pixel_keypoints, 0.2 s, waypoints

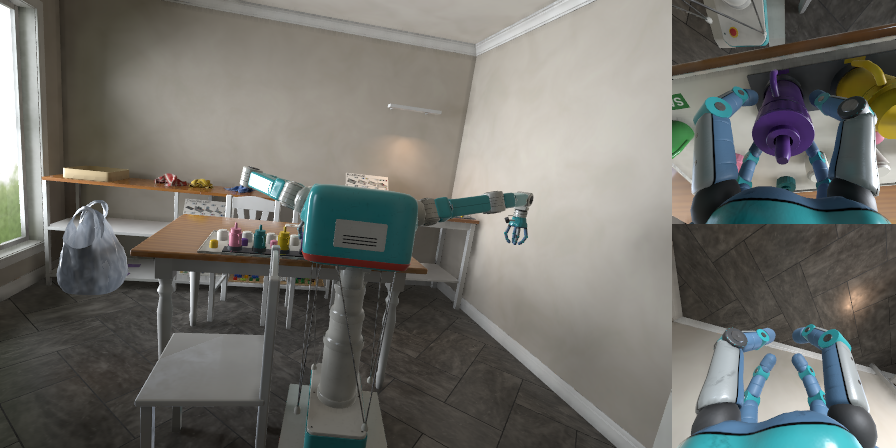R 879 87 1763, -12 98 18, 31 -13 94, 31, tips 0 -22 123, 22 0 123, 0 22 123, -22 0 123. L -140 61 1755, -11 97 19, -71 6 -70, 74, tips 0 44 123, 44 0 123, 0 -44 123, -44 0 123. Base. Camera 509, 12 -98 -19

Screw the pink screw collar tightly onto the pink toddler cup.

R681489500m500499500r501500500 L474473497464510497479508498t500500500i501500500m500499500r500500500 B500500500
